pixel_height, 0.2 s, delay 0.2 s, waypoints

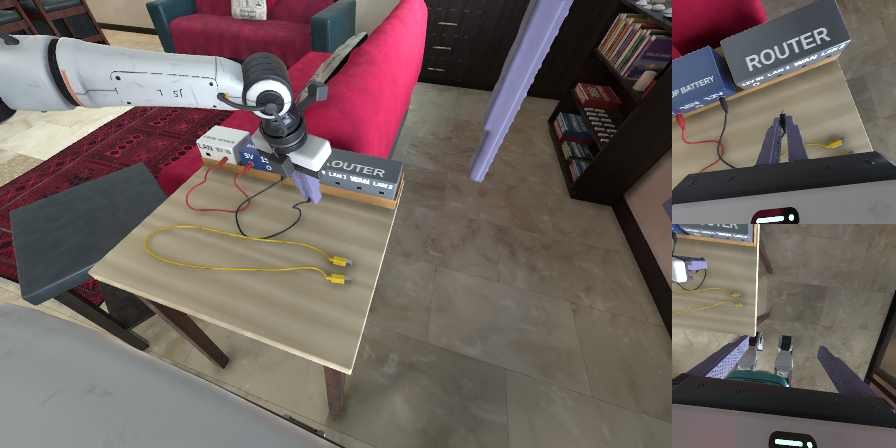R 184 136 165, 0 100 0, 93 0 -37, 128. L -52 397 436, 15 96 25, 86 1 -52, 11. Base. Camera 483, 0 75 67, 100 0 0

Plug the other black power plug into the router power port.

R578181347 L303193060502477498490 B500500500
